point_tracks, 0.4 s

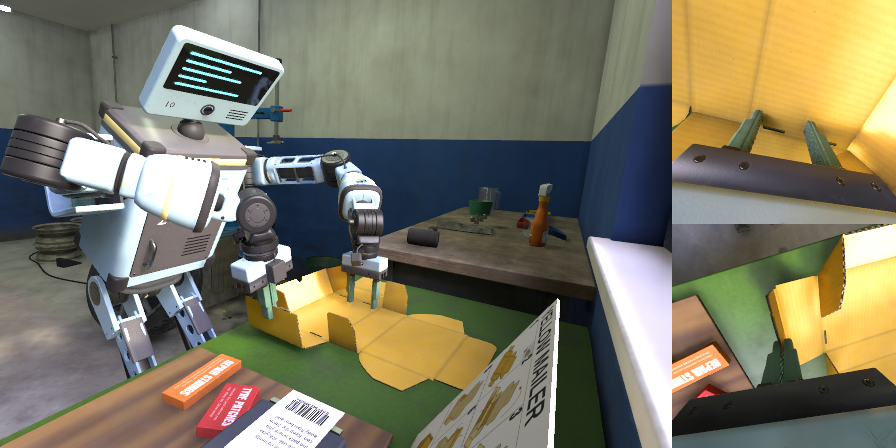R -130 171 710, 7 94 33, 58 -31 75, 2. L 69 201 947, -5 98 18, -84 -13 52, 59. Base. Camera 375, 5 -98 -18
0: (260.2, 254.1, 0.670)
1: (264.7, 312.4, 0.702)
2: (272.8, 306.9, 0.718)
10: (364.0, 255.2, 0.925)
11: (348.2, 295.8, 0.967)
12: (374.8, 303.1, 0.926)
base: (0.000, 0.000, 0.000)

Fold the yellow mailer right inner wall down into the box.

0: (284.0, 228.4, 0.709)
1: (280.2, 287.5, 0.724)
2: (287.0, 284.8, 0.740)
10: (363.4, 260.0, 0.928)
11: (347.4, 300.1, 0.970)
12: (374.1, 307.8, 0.929)
